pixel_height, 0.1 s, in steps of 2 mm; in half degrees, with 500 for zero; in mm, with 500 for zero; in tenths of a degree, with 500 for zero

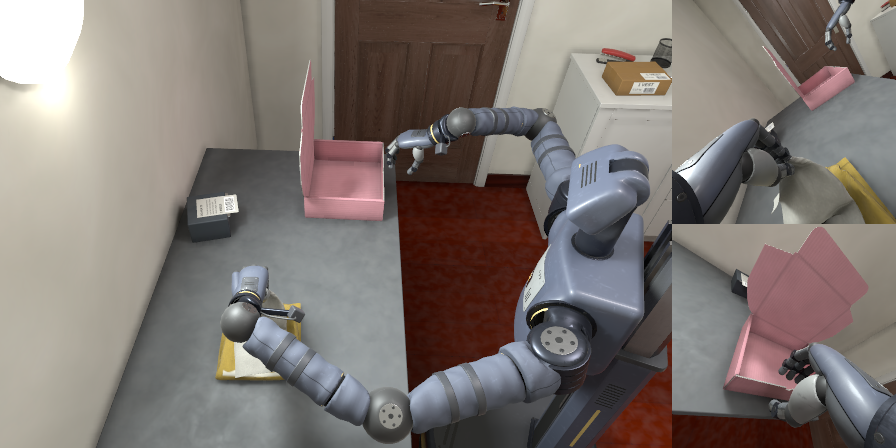R 193 914 1156, -16 99 6, -91 -17 37, 39, tips 15 20 124, 21 74 125, 4 74 125, -13 75 122, -28 76 109. L -156 934 728, -1 91 42, 2 42 -91, 0, tips 14 -38 125, 20 -51 126, 4 -49 125, -13 -47 122, -27 -49 109. Base. Camera 1879, 1 70 71, 100 -1 0

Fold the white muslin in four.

R400166483500500500499t500500500i500499500m500499500r500500500l500500500 L263292467t502477491i500513494m501505498r500500500l500500500 B500500500
